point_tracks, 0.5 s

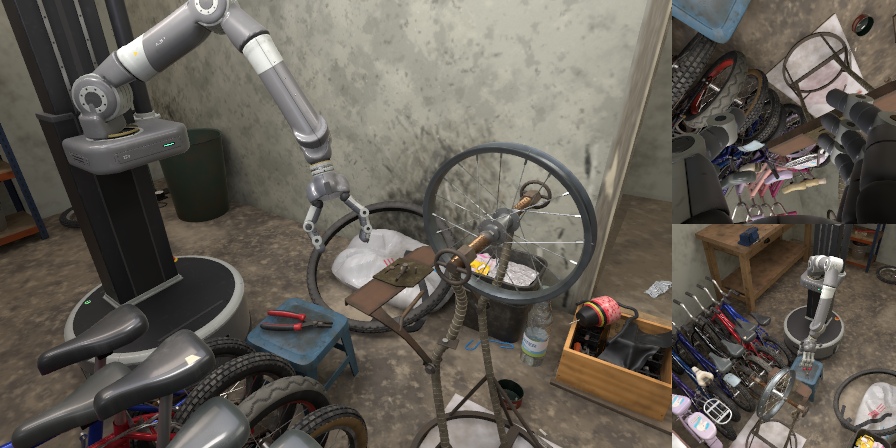R 15 40 1066, 27 96 7, 96 -27 1, 92, tips 0 -59 176, 30 56 178, 0 56 178, -30 57 178. Camera 1125, -6 -89 -46
0: (328.5, 193.6, 1.058)
1: (320.1, 244.1, 1.066)
2: (361.7, 232.5, 1.067)
3: (0.000, -0.059, 0.176)
4: (0.030, 0.056, 0.178)
5: (0.000, 0.056, 0.178)
6: (-0.030, 0.057, 0.178)

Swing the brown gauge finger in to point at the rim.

0: (337.7, 200.1, 1.003)
1: (359.3, 249.8, 0.980)
2: (383.0, 221.6, 1.042)
5: (0.000, 0.057, 0.178)
